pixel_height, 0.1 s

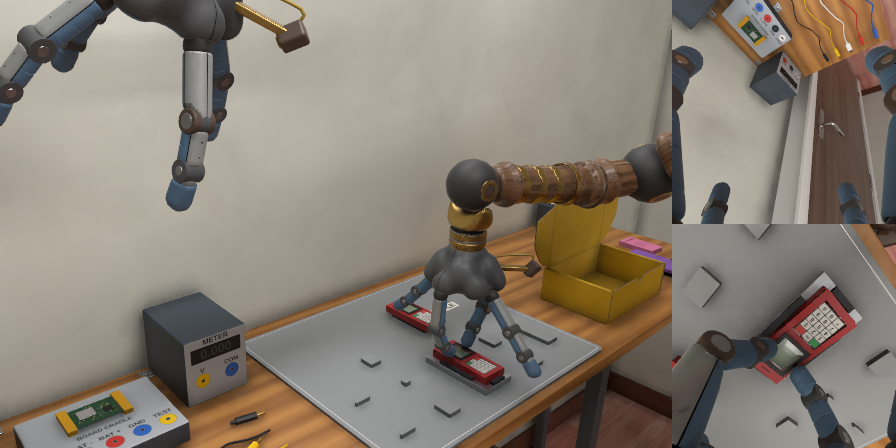R 216 553 944, 0 100 0, -77 0 -64, 26, tips 0 -23 179, 146 0 158, 0 23 179, -144 0 160. L -200 104 574, -48 87 14, 64 45 -62, 195, tips 0 110 179, 110 0 179, 0 -110 179, -110 0 179. Camera 606, 0 34 94, 100 -1 0

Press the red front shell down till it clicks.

R458340057500500500501t500500500i500500500m500500500r497500497 L117118502
